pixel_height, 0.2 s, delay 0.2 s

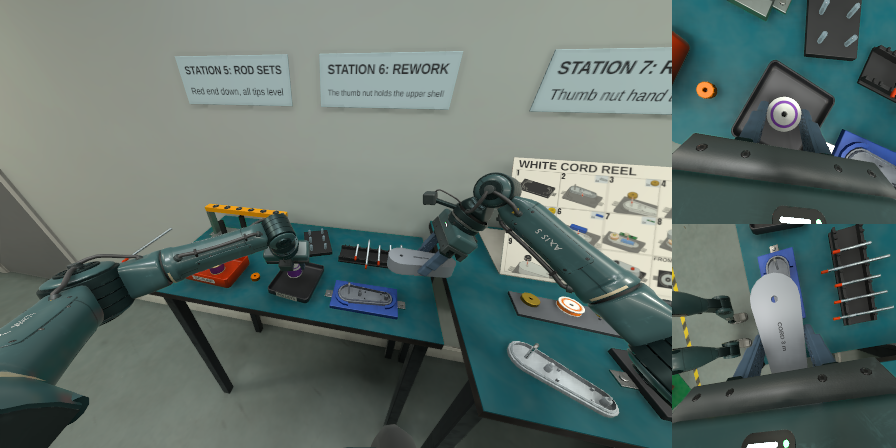R 203 360 392, -43 90 8, 19 0 98, 52. L -125 464 488, 0 90 44, 100 0 1, 43. Base. Camera 531, 0 55 84, 100 0 0

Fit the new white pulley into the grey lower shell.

R422260171500500500498 L307255120497529501490 B500500500
